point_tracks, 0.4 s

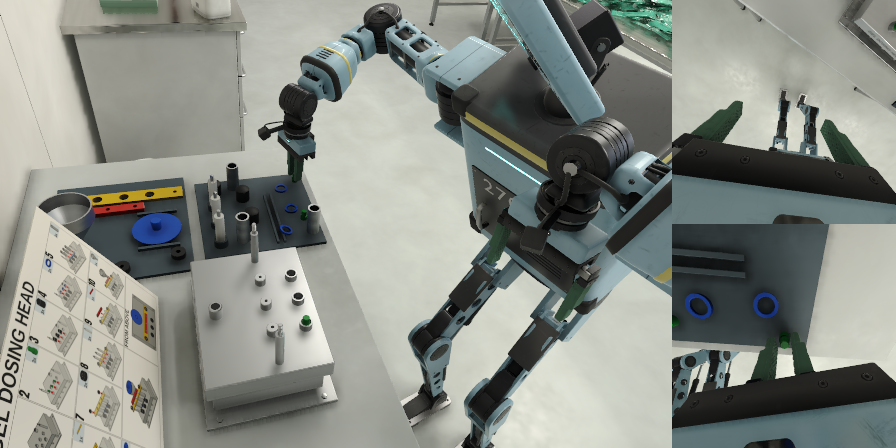R -109 -135 1328, -9 75 65, -56 -58 59, 20. L 265 79 692, -8 75 66, -57 -57 59, 110. Base. Camera 1612, 8 -75 -65
0: (295.7, 132.8, 1.250)
1: (297.7, 176.2, 1.316)
2: (289.9, 168.4, 1.340)
10: (559.2, 214.4, 0.614)
11: (491.6, 251.9, 0.731)
12: (566.5, 312.5, 0.654)
base: (0.000, 0.000, 0.000)

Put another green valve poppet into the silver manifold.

0: (295.8, 131.5, 1.246)
1: (296.6, 173.9, 1.316)
2: (291.1, 168.4, 1.332)
10: (559.1, 214.5, 0.614)
11: (491.5, 251.9, 0.731)
12: (566.4, 312.5, 0.654)
